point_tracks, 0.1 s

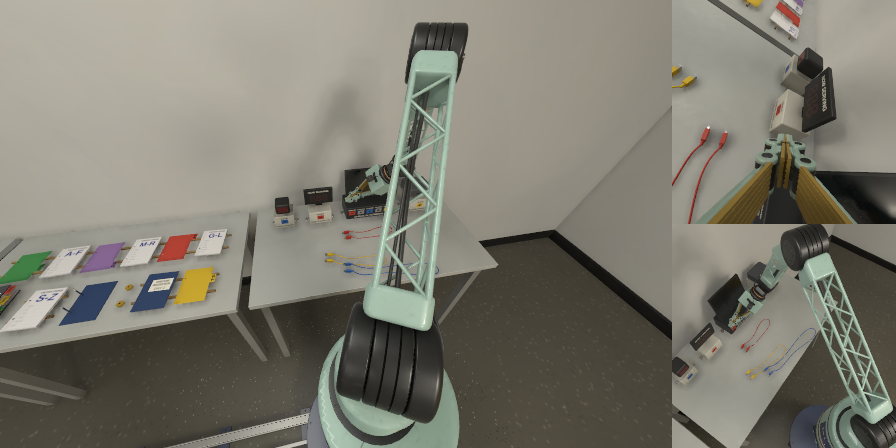R 74 -134 1202, -65 38 66, -20 -92 33, 0. Base. Camera 911, 0 -73 -69
0: (365.4, 187.2, 1.123)
1: (349.2, 199.6, 1.198)
2: (348.4, 196.3, 1.205)
base: (0.000, 0.000, 0.000)

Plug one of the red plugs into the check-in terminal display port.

0: (363.7, 195.3, 1.144)
1: (346.8, 209.4, 1.197)
2: (345.9, 206.5, 1.208)
